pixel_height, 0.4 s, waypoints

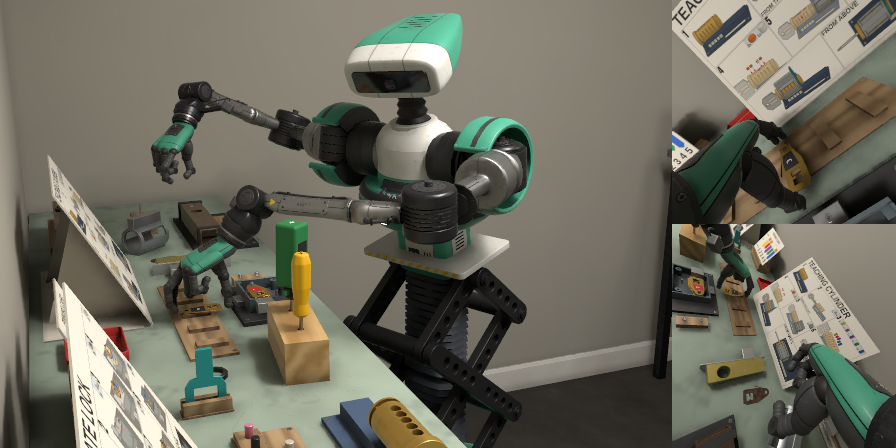R -366 397 1843, -1 100 0, -42 -1 -91, 30, tips 16 16 107, 16 78 108, 6 44 74, -10 41 66, -22 39 59. L -263 548 1463, -3 100 -1, 96 3 27, 86, tips 15 4 124, 24 -97 125, 6 -97 125, -10 -41 65, -21 -40 59. Base. Camera 577, 0 26 97, 100 1 0

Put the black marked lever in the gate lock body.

R178182180500500500499t500500500i500500500m500500500r500500500l500500499 L200306021500500500500t500500500i500500500m500500500r500500500l500500500 B500500500
